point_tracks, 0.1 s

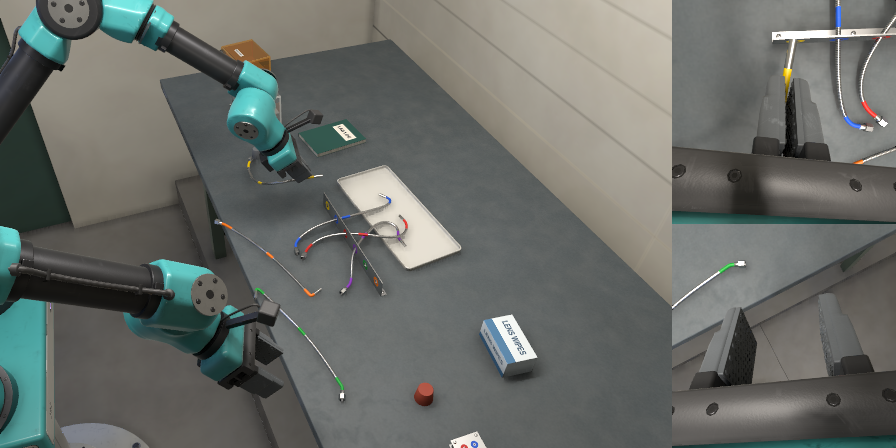R -97 211 885, 67 56 49, 8 60 -79, 50. L -75 -112 1340, 50 54 68, 21 69 -70, 4. Camera 953, 4 -73 -69
0: (203.6, 329.9, 0.826)
1: (268.0, 350.3, 0.913)
2: (267.6, 388.5, 0.857)
10: (269.7, 137.2, 1.258)
11: (301.7, 175.4, 1.332)
12: (299.8, 168.5, 1.348)

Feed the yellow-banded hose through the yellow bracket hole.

0: (203.5, 330.0, 0.826)
1: (268.0, 350.4, 0.913)
2: (267.6, 388.6, 0.857)
10: (273.3, 157.6, 1.269)
11: (303.4, 192.9, 1.348)
12: (301.0, 187.3, 1.362)
